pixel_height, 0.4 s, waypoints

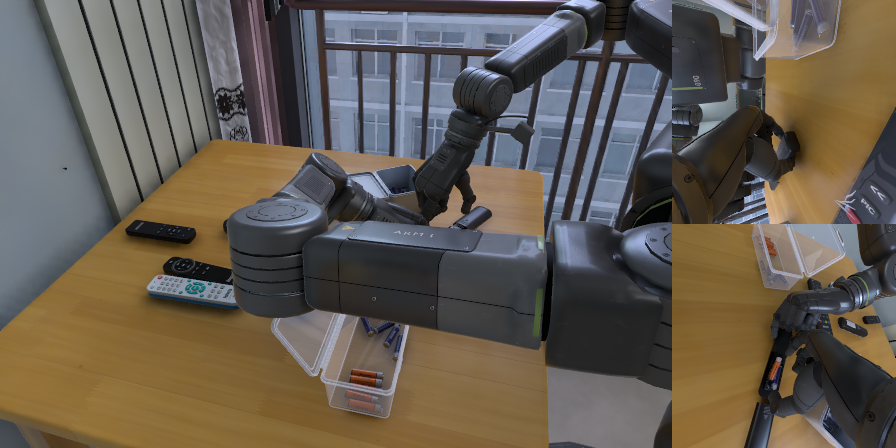R 169 523 736, 17 98 8, -84 19 -51, 41, tips 15 8 117, 15 86 118, 6 44 74, -10 40 66, -21 39 59. L 107 560 685, 47 76 45, -69 0 72, 17, tips 12 -25 124, 14 -69 125, 7 -45 62, -10 -43 55, -22 -42 51. Base. Camera 573, -3 58 82, 100 5 0

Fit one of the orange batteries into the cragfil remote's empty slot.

R448219051504476498501t500500500i500500500m500500500r500500499l500500500 L415259007500500500485t508461483i508540481m500501501r500500500l500500500 B500500500
